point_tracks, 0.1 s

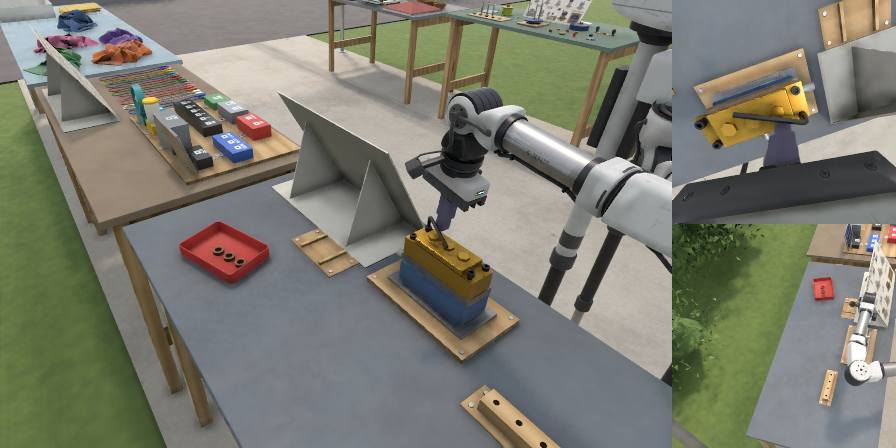R 199 -2 827, -6 76 65, -50 -58 64, 0. Base. Camera 639, 0 -82 -58
0: (457.5, 167.5, 0.750)
1: (445.6, 225.0, 0.821)
2: (438.5, 218.7, 0.834)
base: (0.000, 0.000, 0.000)

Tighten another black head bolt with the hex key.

0: (430.2, 174.0, 0.738)
1: (417.8, 229.6, 0.814)
2: (411.1, 222.6, 0.826)
